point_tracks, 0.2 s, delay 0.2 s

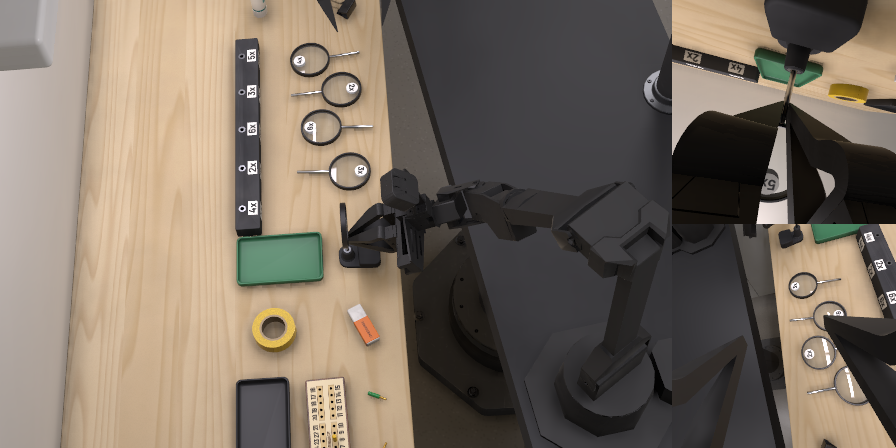R 34 -306 1684, 14 94 31, -99 14 2, 66. L 22 20 1631, -88 25 40, 3 88 -48, 4. Camera 2389, -7 -47 -88
0: (346.9, -62.0, 1.647)
1: (386.1, 15.3, 1.683)
2: (329.4, 23.5, 1.685)
10: (425.4, 215.6, 1.583)
11: (350.5, 243.8, 1.625)
12: (349.9, 229.3, 1.637)

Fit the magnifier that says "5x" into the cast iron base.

0: (347.1, -62.0, 1.647)
1: (386.2, 15.4, 1.683)
2: (329.6, 23.5, 1.684)
10: (425.4, 217.2, 1.588)
11: (350.8, 244.2, 1.632)
12: (350.3, 232.1, 1.641)
